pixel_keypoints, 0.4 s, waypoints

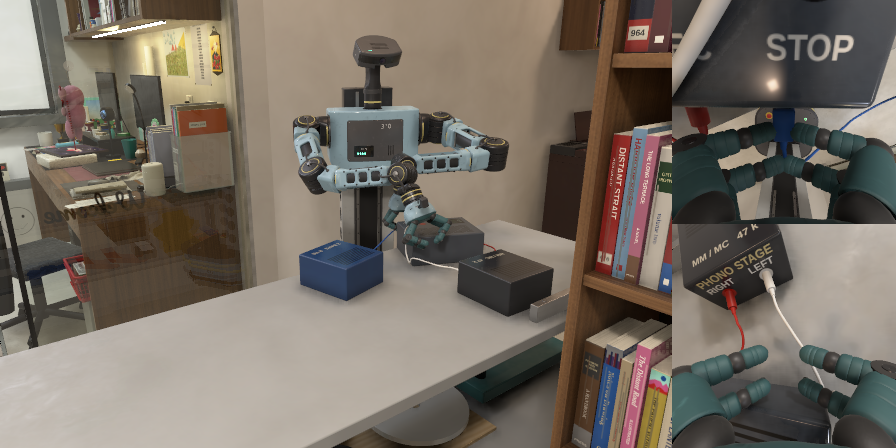R 263 64 1417, 36 91 -19, -93 33 -15, 26, tips 19 -21 109, 19 21 109, -19 21 109, -19 -21 109. L 210 31 1668, 2 95 30, -98 7 -16, 10, tips 19 13 106, 19 -14 107, -19 -5 108, -19 5 108. Base. Camera 559, -2 -95 -30

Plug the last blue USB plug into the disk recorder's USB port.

R579474500605529500587539499t500500500i500500500m500500500r500500501 L565460498562515499568514498t500483485i500524472m500524469r500476469
